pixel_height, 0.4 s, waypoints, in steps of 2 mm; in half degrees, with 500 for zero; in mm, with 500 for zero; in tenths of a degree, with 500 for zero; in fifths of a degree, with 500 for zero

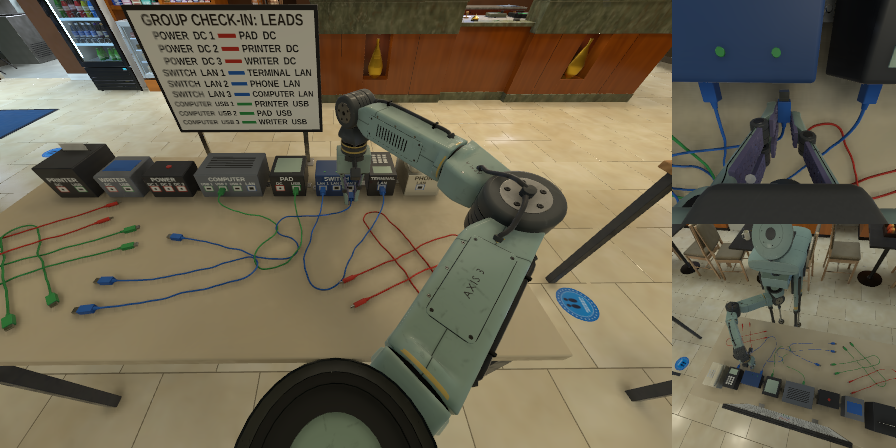R 44 447 550, 0 100 2, 100 0 2, 15. Base. Head 0 46. Camera 1294, 0 72 70, 100 0 0

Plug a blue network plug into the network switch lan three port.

R350194423501498500485 B500500500 E501500
